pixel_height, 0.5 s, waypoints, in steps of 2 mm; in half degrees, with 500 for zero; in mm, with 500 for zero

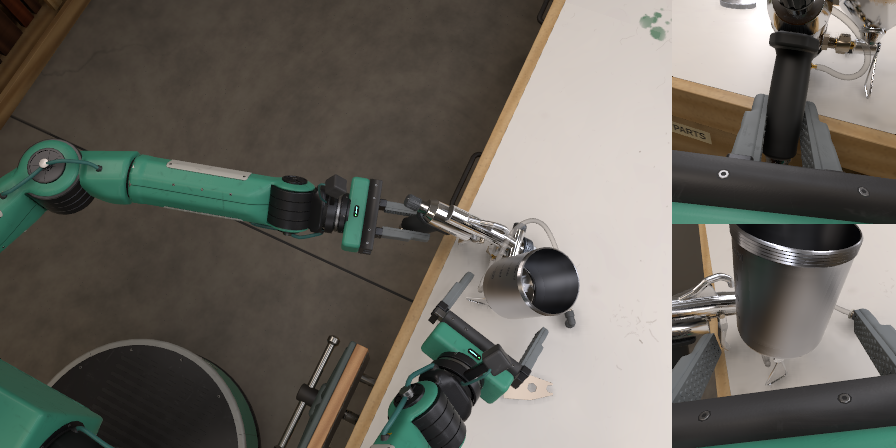R 151 903 182, 53 45 72, 77 8 -63, 110. L 56 996 335, 98 12 -15, -16 9 -98, 25. Camera 1926, -8 94 32, 100 8 0

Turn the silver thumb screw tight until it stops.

R483308501496538481500 L422225465501500500475
